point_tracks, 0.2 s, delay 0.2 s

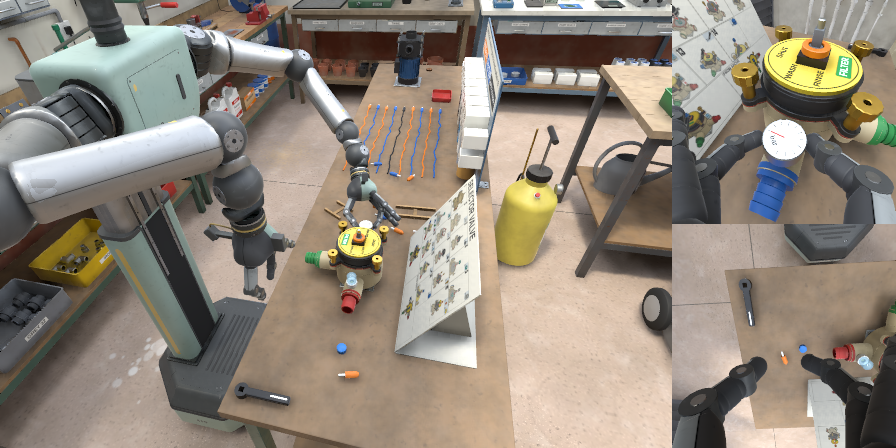R -138 115 745, 6 76 65, 21 -65 73, 32, tips 0 -26 145, 23 98 133, 0 24 147, -23 103 129. L 88 1 1126, 8 94 -33, -100 9 0, 37, tips 0 28 145, 23 -93 137, 0 -26 146, -23 -92 138. Base. Camera 857, -5 -76 -65
0: (252.1, 236.9, 0.667)
1: (259.7, 292.1, 0.726)
2: (269.0, 271.9, 0.764)
3: (0.000, -0.026, 0.145)
4: (0.023, 0.098, 0.133)
5: (0.000, 0.024, 0.147)
6: (-0.023, 0.103, 0.129)
10: (360.4, 186.7, 1.166)
11: (355.1, 224.3, 1.125)
12: (374.2, 222.6, 1.126)
13: (0.000, 0.028, 0.145)
14: (0.023, -0.093, 0.137)
15: (0.000, -0.026, 0.146)
16: (-0.023, -0.092, 0.138)
base: (0.000, 0.000, 0.000)

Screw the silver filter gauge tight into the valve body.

0: (252.4, 238.2, 0.666)
1: (259.9, 293.3, 0.725)
2: (269.2, 272.9, 0.763)
3: (0.000, -0.025, 0.145)
4: (0.023, 0.103, 0.129)
6: (-0.023, 0.102, 0.129)
10: (377.8, 187.3, 1.156)
11: (359.6, 221.9, 1.133)
12: (372.9, 225.0, 1.119)
13: (0.000, 0.023, 0.143)
14: (0.023, -0.089, 0.140)
15: (0.000, -0.018, 0.144)
16: (-0.023, -0.087, 0.141)
